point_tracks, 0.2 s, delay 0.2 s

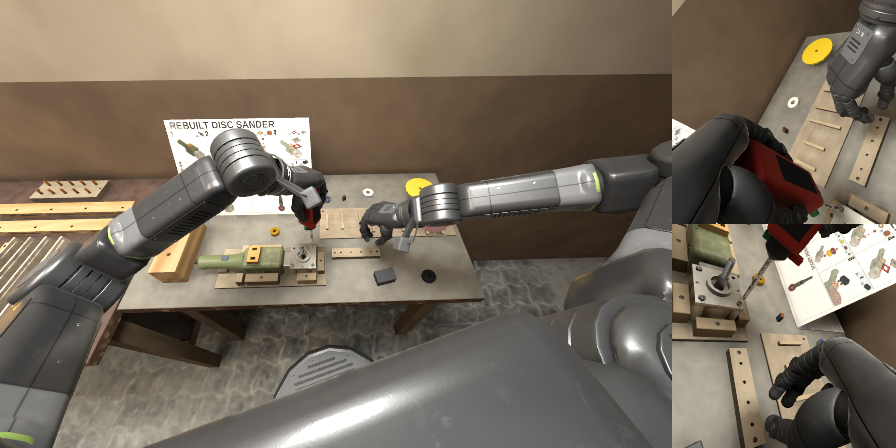R 100 38 626, -1 59 81, -79 -50 35, 13, tips 15 33 125, 24 61 126, 7 61 125, -9 41 66, -21 39 59. L -56 -31 531, 0 59 81, -56 67 -49, 36, tips 15 -21 124, 20 -71 126, 4 -72 126, -12 -70 121, -28 -67 109. Base. Head -17 53. Camera 641, 0 -59 -81
0: (380.0, 208.7, 0.529)
1: (378.1, 240.8, 0.620)
2: (367.5, 234.3, 0.632)
3: (0.015, 0.033, 0.125)
4: (0.024, 0.061, 0.126)
5: (0.007, 0.061, 0.125)
6: (-0.009, 0.041, 0.066)
7: (-0.021, 0.039, 0.059)
10: (304.2, 167.3, 0.434)
11: (302.1, 217.2, 0.517)
12: (317.3, 201.3, 0.545)
13: (0.015, -0.021, 0.124)
14: (0.020, -0.071, 0.126)
15: (0.004, -0.072, 0.126)
16: (-0.012, -0.070, 0.121)
17: (-0.028, -0.067, 0.109)
base: (0.000, 0.000, 0.000)
head: (-0.304, 0.933)

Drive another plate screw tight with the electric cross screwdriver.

0: (380.0, 208.8, 0.529)
1: (378.1, 240.9, 0.620)
2: (367.5, 234.3, 0.632)
10: (304.5, 170.1, 0.434)
11: (305.4, 217.3, 0.521)
12: (314.8, 204.9, 0.542)
13: (0.015, -0.057, 0.111)
14: (0.020, -0.051, 0.121)
15: (0.003, -0.062, 0.123)
16: (-0.012, -0.063, 0.119)
